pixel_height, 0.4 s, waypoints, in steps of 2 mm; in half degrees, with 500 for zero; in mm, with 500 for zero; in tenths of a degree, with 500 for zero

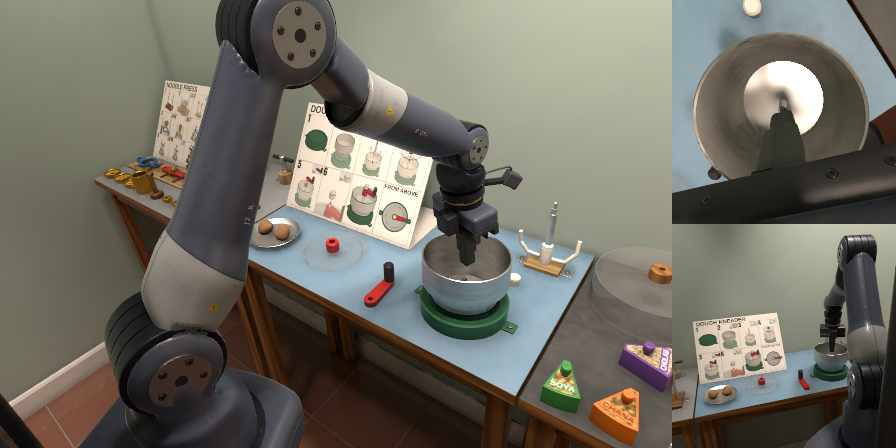R 184 482 626, 12 99 5, 43 -1 -90, 0. Base. Camera 1390, -6 53 85, 99 11 0

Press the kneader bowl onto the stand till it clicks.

R464273433499500504501 B500500500
